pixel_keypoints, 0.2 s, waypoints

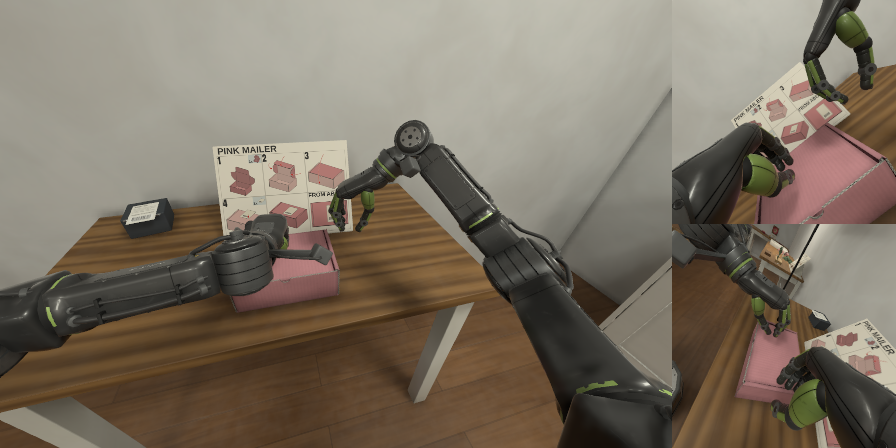R 33 3 572, -8 87 48, -99 -11 5, 23, tips 15 28 124, 21 65 126, 4 65 125, -12 66 122, -27 68 109. L -118 52 545, -3 47 88, 7 88 -47, 4, tips 15 -37 124, 22 -57 126, 4 -56 126, -13 -57 121, -27 -59 109. Base. Camera 1334, 0 -82 -58

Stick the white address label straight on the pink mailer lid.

R520425498524502498503499499t500500500m500500500r500501500l500500500 L436495498446544495447525501t500500500m500499500l500500500 B504504500
